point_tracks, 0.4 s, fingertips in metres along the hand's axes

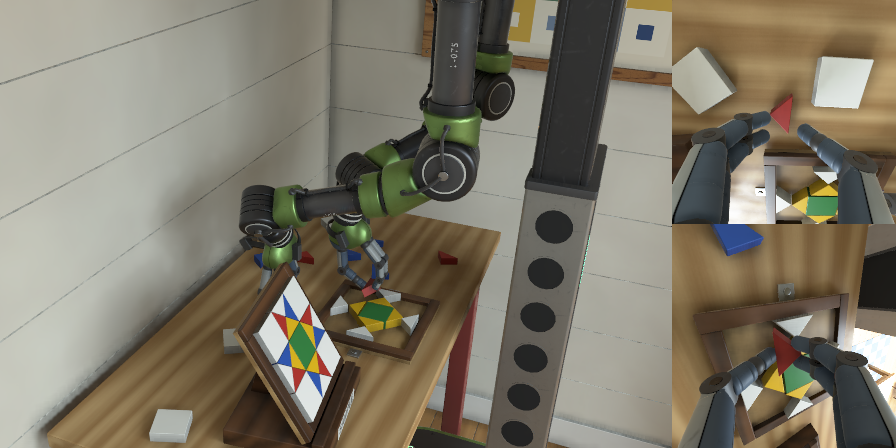R 69 120 1534, 37 89 27, 85 -20 -49, 15, tips 0 -16 145, 12 16 146, -12 17 146. L -108 150 1468, -2 90 44, 43 -39 81, 29, tips 0 24 145, 12 -23 146, -12 -23 147. Base. Camera 846, 3 -89 -45
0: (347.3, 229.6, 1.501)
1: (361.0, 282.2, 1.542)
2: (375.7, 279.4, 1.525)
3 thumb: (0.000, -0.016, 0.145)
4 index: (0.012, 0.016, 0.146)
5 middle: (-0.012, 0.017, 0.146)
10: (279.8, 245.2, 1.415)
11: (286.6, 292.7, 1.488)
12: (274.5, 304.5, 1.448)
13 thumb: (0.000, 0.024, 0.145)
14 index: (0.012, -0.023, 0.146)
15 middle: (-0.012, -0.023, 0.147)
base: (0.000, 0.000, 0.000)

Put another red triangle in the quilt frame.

0: (347.1, 233.1, 1.504)
1: (364.2, 284.7, 1.543)
2: (372.6, 283.1, 1.533)
3 thumb: (0.000, -0.010, 0.143)
4 index: (0.012, 0.011, 0.145)
5 middle: (-0.012, 0.011, 0.145)
10: (277.6, 251.0, 1.421)
11: (284.1, 297.8, 1.495)
12: (272.1, 309.7, 1.455)
13 thumb: (0.000, 0.023, 0.145)
14 index: (0.012, -0.022, 0.146)
